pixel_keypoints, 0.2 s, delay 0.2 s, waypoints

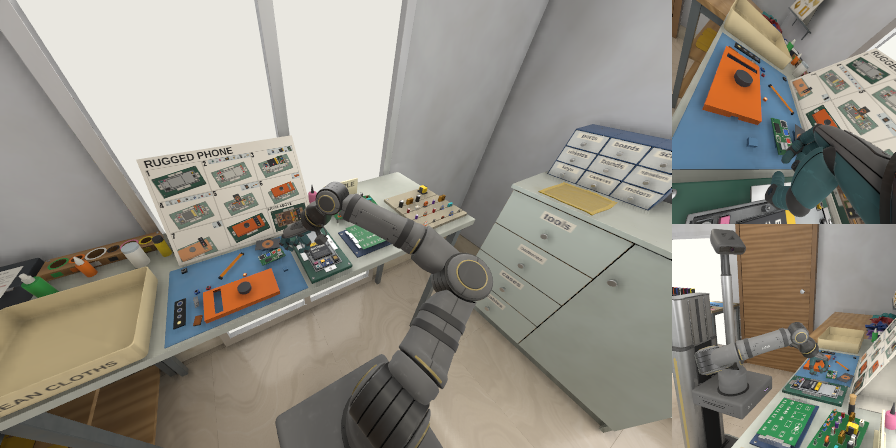R -113 80 643, 0 78 63, -98 -14 17, 7, tips 15 25 90, 15 53 92, 5 37 62. Base. Camera 1351, 0 -78 -63

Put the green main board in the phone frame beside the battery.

R444488513456535519444537505t500499501i500500500m500500500 B500500501
